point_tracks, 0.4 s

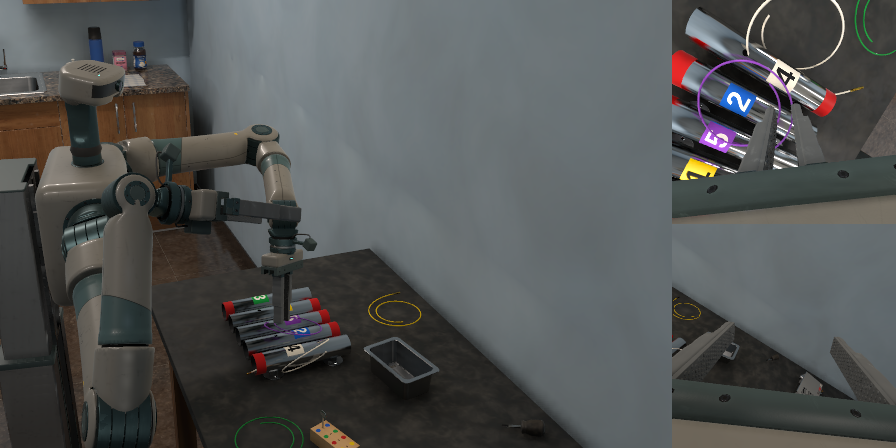R -110 -15 1297, 83 10 55, 55 -2 -83, 128. L -136 233 1845, -3 99 14, -44 11 -89, 20. Base. Camera 1085, 2 -92 -40
0: (209.7, 207.1, 1.231)
1: (253.2, 215.7, 1.358)
2: (294.1, 213.2, 1.235)
10: (281.6, 269.0, 1.829)
11: (276.6, 317.9, 1.827)
12: (284.8, 314.3, 1.863)
base: (0.000, 0.000, 0.000)

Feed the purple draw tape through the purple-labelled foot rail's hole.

0: (209.8, 207.4, 1.231)
1: (253.4, 215.8, 1.358)
2: (294.2, 213.4, 1.235)
10: (290.7, 270.5, 1.806)
11: (284.7, 319.7, 1.808)
12: (288.6, 315.1, 1.847)
